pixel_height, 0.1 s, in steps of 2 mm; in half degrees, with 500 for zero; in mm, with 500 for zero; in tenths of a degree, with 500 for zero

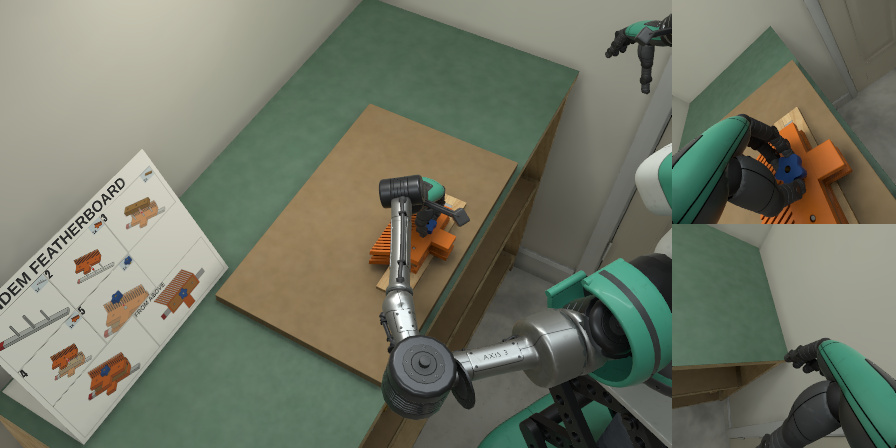R 586 1022 1181, 0 100 -1, -36 1 93, 96, tips 15 -12 123, 21 106 124, 4 106 125, -13 107 122, -28 104 102. L 168 1155 894, -1 100 1, -49 0 -87, 20, tips 21 -28 124, 24 -66 125, 5 -60 126, -11 -43 56, -22 -42 51. Base. Camera 2109, 0 79 61, 100 0 0

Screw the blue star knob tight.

R628068544500500500500 L424222478500496500485t485473489i497514496m500516492r500500500l501501501 B500500500
